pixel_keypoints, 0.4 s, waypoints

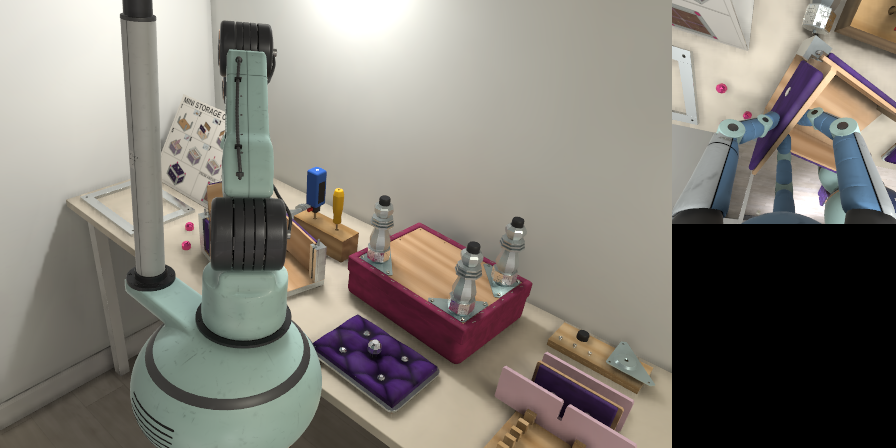R -261 -118 1540, -7 86 51, 56 46 -69, 22, tips 0 -14 147, 18 12 146, -19 11 147. Base. Camera 903, 6 -86 -51

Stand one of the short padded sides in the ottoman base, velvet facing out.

R403388510401445506406452513t500517492i495488496m505488496 B500500500
